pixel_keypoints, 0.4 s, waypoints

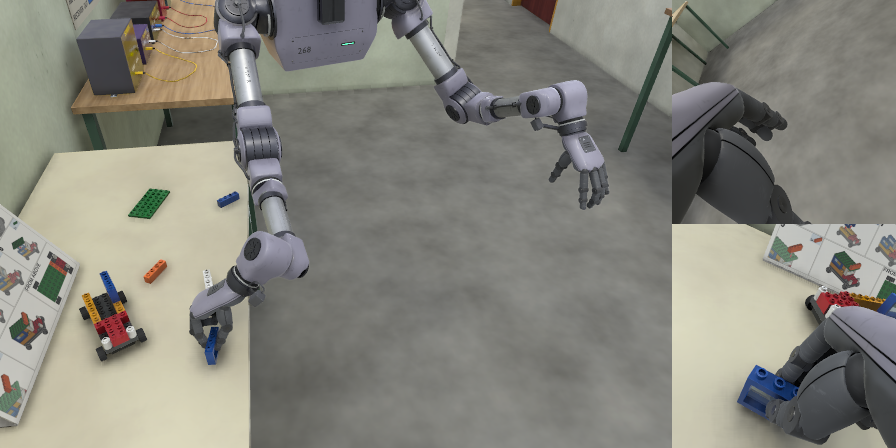R -246 238 1008, -6 92 40, -100 -2 -9, 0, tips 15 38 123, 21 51 125, 5 52 125, -11 40 64, -27 38 58. L 568 -81 1241, 0 78 62, -39 -57 72, 96, tips 15 12 123, 26 -105 124, 5 -106 125, -16 -106 122, -40 -102 103. Base. Camera 846, 0 -78 -62

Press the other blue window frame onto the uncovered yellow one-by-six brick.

R348557470358640471348640470t503528488i499487494m500486492r500500496l500500497 L745385500 B500500500
